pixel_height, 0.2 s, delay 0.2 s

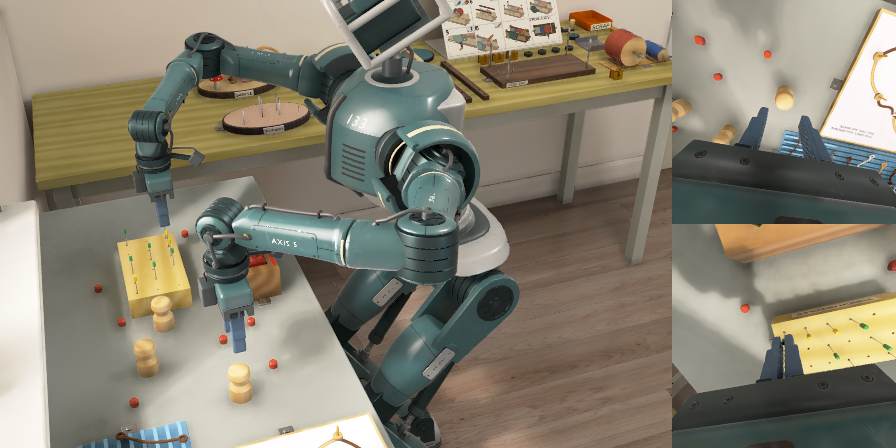R -375 880 1447, 0 100 0, 33 0 -95, 5. L -180 838 1022, 0 100 1, 34 1 -94, 44. Base. Camera 970, -1 53 85, 100 2 0

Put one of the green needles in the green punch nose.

R161210108500500500495 L234334132 B500500500
